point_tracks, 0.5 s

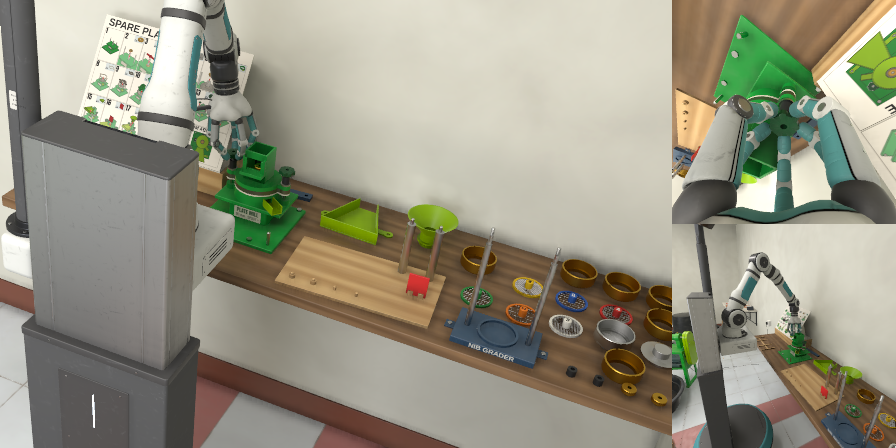R -244 -175 2019, 5 88 48, 62 -40 67, 34, tips 0 -25 147, 24 -8 147, 15 20 147, -14 20 146, -24 -8 147. Base. Camera 1119, 13 -84 -53
0: (227.2, 102.2, 1.962)
1: (224.8, 153.6, 2.001)
2: (240.6, 145.9, 2.037)
3: (0.000, -0.025, 0.147)
4: (0.024, -0.008, 0.147)
5: (0.015, 0.020, 0.147)
6: (-0.014, 0.020, 0.146)
7: (-0.024, -0.008, 0.147)
base: (0.000, 0.000, 0.000)

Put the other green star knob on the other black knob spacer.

0: (230.4, 95.1, 1.949)
1: (224.4, 147.1, 1.987)
2: (242.7, 138.6, 2.030)
3: (0.000, -0.029, 0.146)
4: (0.028, -0.009, 0.147)
5: (0.018, 0.023, 0.146)
6: (-0.016, 0.023, 0.146)
7: (-0.028, -0.010, 0.147)
